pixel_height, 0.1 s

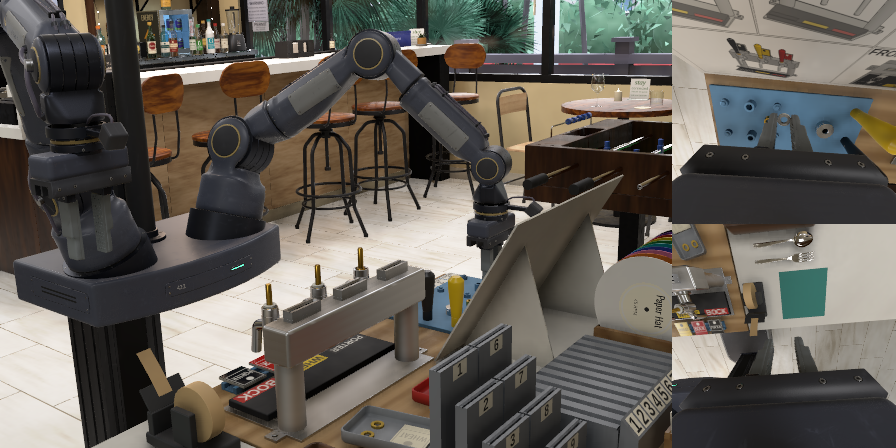R -318 267 966, 0 100 0, -64 0 -77, 30. L 284 517 1516, 0 100 0, -64 0 -77, 18. Base. Camera 579, -1 25 97, 100 4 0

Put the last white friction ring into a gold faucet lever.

R089245312 L477254114500500500482
